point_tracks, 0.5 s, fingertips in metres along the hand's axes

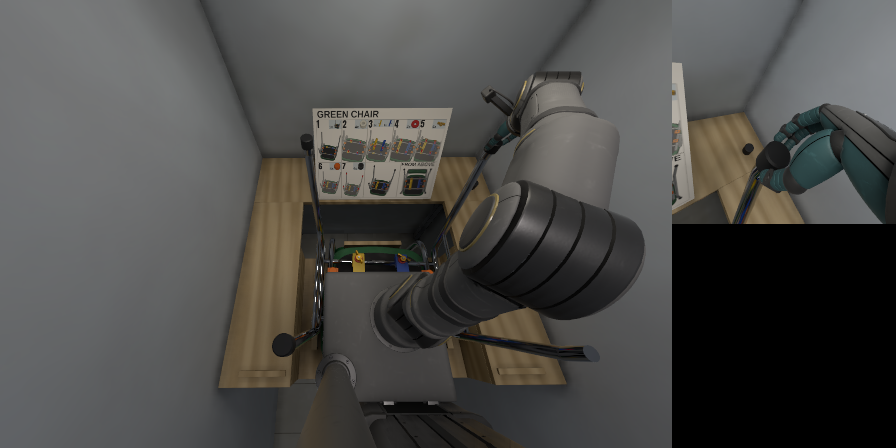R 391 -198 546, -8 29 95, 87 -45 21, 33, tips 13 16 104, 21 63 106, 5 62 105. Base. Head 0 62. Camera 835, 0 -47 -88
0: (542.8, 102.4, 0.432)
1: (487.3, 146.1, 0.541)
2: (502.9, 138.0, 0.552)
3 thumb: (0.013, 0.016, 0.104)
4 index: (0.021, 0.063, 0.106)
5 middle: (0.005, 0.062, 0.105)
base: (0.000, 0.000, 0.000)
head: (-0.002, 1.082)

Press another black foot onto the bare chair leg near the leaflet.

0: (550.1, 92.6, 0.418)
1: (491.6, 139.5, 0.527)
2: (507.5, 131.4, 0.538)
3 thumb: (0.013, 0.017, 0.104)
4 index: (0.020, 0.061, 0.106)
5 middle: (0.005, 0.061, 0.105)
